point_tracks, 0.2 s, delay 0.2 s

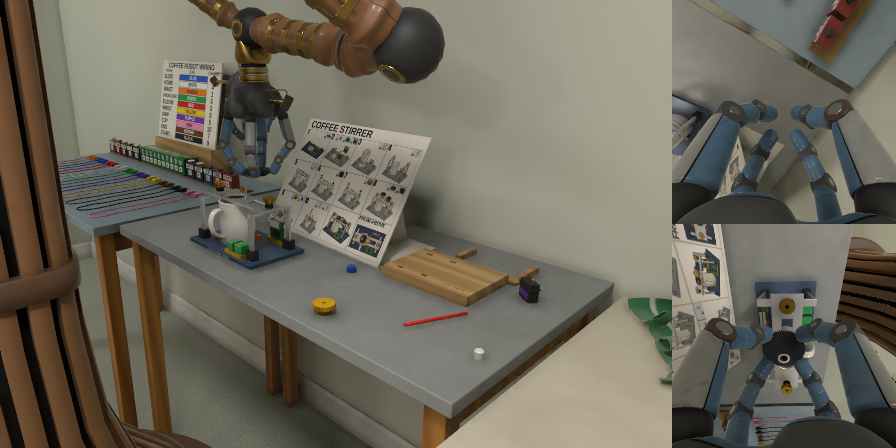R -170 -124 1187, 0 95 30, -100 -1 3, 49, tips 0 -34 178, 34 0 178, 0 35 179, -35 0 178. L -247 -260 1580, -2 95 31, -46 -28 84, 32, tips 0 26 179, 25 0 179, 0 -26 179, -25 0 178. Base. Camera 452, 1 -95 -31
0: (254.5, 109.6, 1.151)
1: (272.8, 165.9, 1.186)
2: (241.0, 165.6, 1.188)
3: (0.000, -0.034, 0.178)
4: (0.034, 0.000, 0.178)
5: (0.000, 0.035, 0.179)
6: (-0.035, 0.000, 0.178)
10: (248.1, 90.3, 1.542)
11: (246.6, 131.6, 1.602)
12: (252.5, 134.2, 1.558)
13: (0.000, 0.026, 0.179)
14: (0.025, 0.000, 0.179)
15: (0.000, -0.026, 0.179)
16: (-0.025, 0.000, 0.178)
base: (0.000, 0.000, 0.000)

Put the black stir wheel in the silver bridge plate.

0: (231.3, 111.8, 1.204)
1: (246.3, 165.5, 1.241)
2: (222.3, 165.3, 1.242)
3: (0.000, -0.024, 0.174)
4: (0.020, 0.000, 0.173)
5: (-0.001, 0.020, 0.173)
6: (-0.021, 0.002, 0.172)
10: (247.9, 90.4, 1.543)
11: (246.5, 131.7, 1.602)
12: (252.3, 134.3, 1.559)
14: (0.026, 0.000, 0.179)
16: (-0.026, 0.000, 0.179)
